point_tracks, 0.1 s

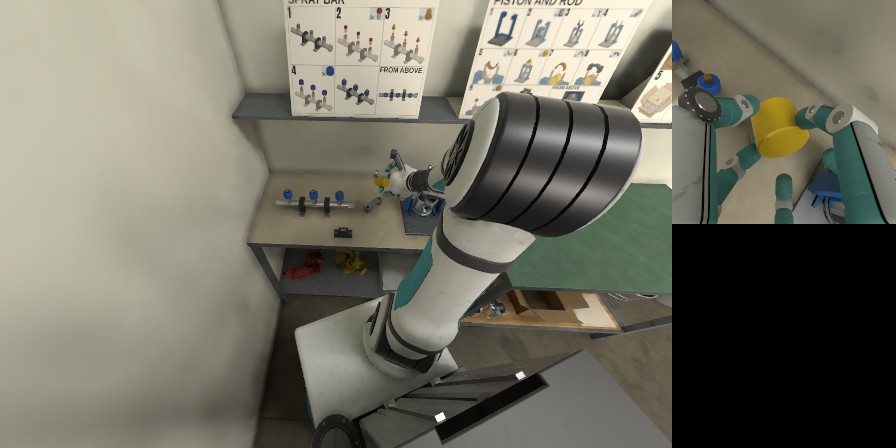R 186 -157 809, -31 -20 93, 89 28 36, 80, tips 0 -48 147, 29 -10 148, 28 39 146, -28 39 147, -29 -9 147. Base. Camera 771, 0 -61 -80
0: (406.7, 180.5, 0.698)
1: (375.2, 174.7, 0.792)
2: (397.5, 184.3, 0.827)
3: (0.000, -0.048, 0.147)
4: (0.029, -0.010, 0.148)
5: (0.028, 0.039, 0.146)
6: (-0.028, 0.039, 0.147)
7: (-0.029, -0.009, 0.147)
base: (0.000, 0.000, 0.000)

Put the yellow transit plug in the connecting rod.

0: (418.1, 185.6, 0.683)
1: (388.8, 173.3, 0.778)
2: (407.5, 190.4, 0.813)
4: (0.013, -0.008, 0.141)
5: (0.028, 0.039, 0.147)
7: (-0.013, -0.007, 0.141)
